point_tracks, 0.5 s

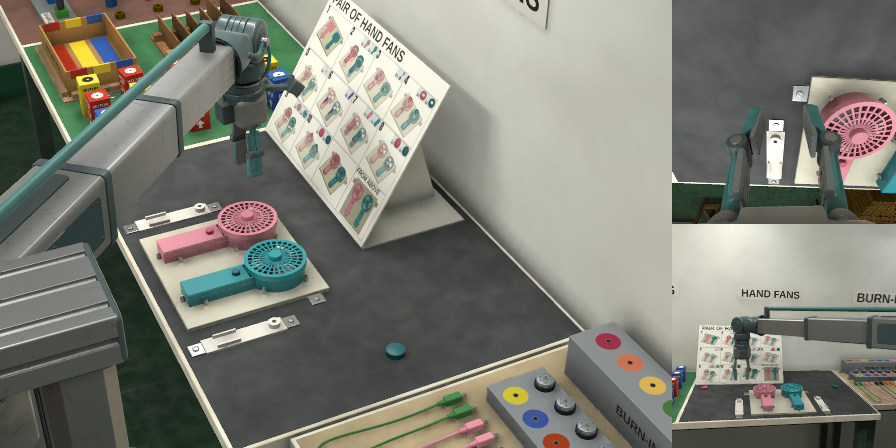R -149 -105 1892, 1 82 57, 51 49 -71, 38. Camera 1084, -1 -82 -58
0: (243.2, 98.0, 1.823)
1: (239.3, 153.0, 1.912)
2: (254.8, 168.5, 1.871)

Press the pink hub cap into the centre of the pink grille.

0: (245.3, 62.1, 1.951)
1: (241.0, 115.3, 2.040)
2: (257.1, 128.6, 2.001)
